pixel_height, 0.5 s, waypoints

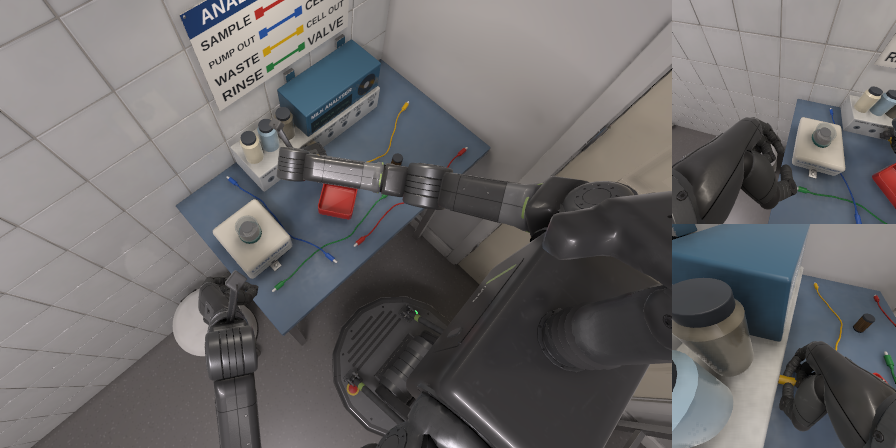R -86 928 572, -37 89 27, 81 17 57, 0, tips 12 41 104, 18 61 107, 6 45 62, -10 43 56, -22 42 51. L -186 759 180, 31 80 52, 94 -17 -29, 9, tips 17 -30 106, 18 -64 108, 6 -44 75, -10 -40 67, -22 -39 60. Base. Camera 958, 1 93 38, 100 -1 0

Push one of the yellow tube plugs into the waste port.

R300157033500499500500t511525477i508466474m500500501r500500500l501499500 L240281199500500500499t500501500i499499500m500500500r500500500l501500499 B500500500
